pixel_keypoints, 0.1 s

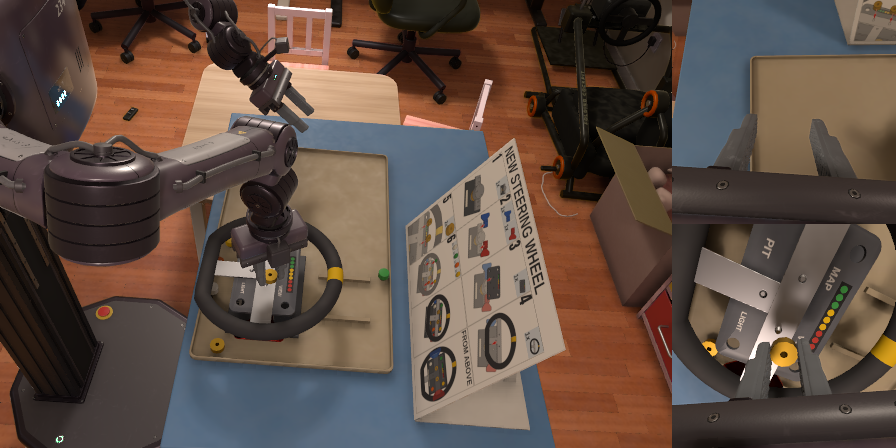R -111 85 981, -8 65 75, 89 -30 35, 23. L -67 -225 1233, 69 57 45, -18 73 -66, 48. Base. Camera 919, 8 -65 -75

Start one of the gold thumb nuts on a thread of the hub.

R427506511423577514433570506 L426283500 B500500500
